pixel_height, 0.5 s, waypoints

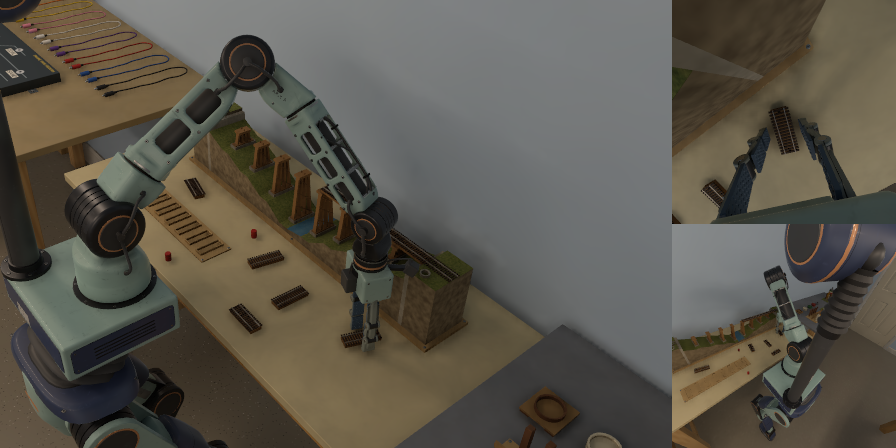R 118 1088 1068, 0 100 0, 34 0 -94, 53. Base. Camera 1112, 4 61 79, 100 -6 0

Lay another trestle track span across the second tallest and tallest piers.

R362330024500500500447 B500500500
